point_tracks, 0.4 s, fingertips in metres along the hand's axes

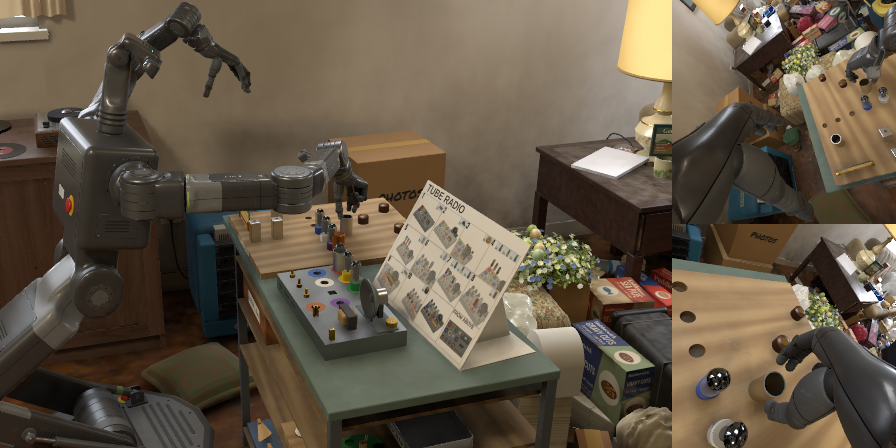R 28 -37 2431, -1 92 39, 51 -33 80, 45, tips 15 16 124, 24 77 126, 7 77 126, -10 40 66, -21 39 60. L -295 -361 2380, -1 92 39, -88 18 -44, 96, tips 15 12 123, 21 -106 124, 4 -106 125, -13 -107 122, -28 -104 102. Base. Camera 1006, 1 -92 -39
0: (346.0, 168.7, 2.385)
1: (339.3, 213.5, 2.405)
2: (351.1, 206.0, 2.457)
3 thumb: (0.015, 0.016, 0.124)
4 index: (0.024, 0.077, 0.126)
5 middle: (0.007, 0.077, 0.126)
6 ring: (-0.010, 0.040, 0.066)
7 little: (-0.021, 0.039, 0.060)
10: (224.3, 45.5, 2.334)
11: (205.8, 92.2, 2.355)
12: (245.9, 87.4, 2.406)
13 thumb: (0.015, 0.012, 0.123)
14 index: (0.021, -0.106, 0.124)
15 middle: (0.004, -0.106, 0.125)
16 ring: (-0.013, -0.107, 0.122)
17 little: (-0.028, -0.104, 0.102)
base: (0.000, 0.000, 0.000)

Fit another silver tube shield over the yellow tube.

0: (345.7, 175.7, 2.392)
1: (340.8, 219.5, 2.419)
2: (349.8, 213.6, 2.458)
3 thumb: (0.015, 0.024, 0.125)
4 index: (0.024, 0.066, 0.126)
5 middle: (0.007, 0.068, 0.126)
10: (224.4, 45.5, 2.333)
11: (205.9, 92.3, 2.355)
12: (246.0, 87.5, 2.406)
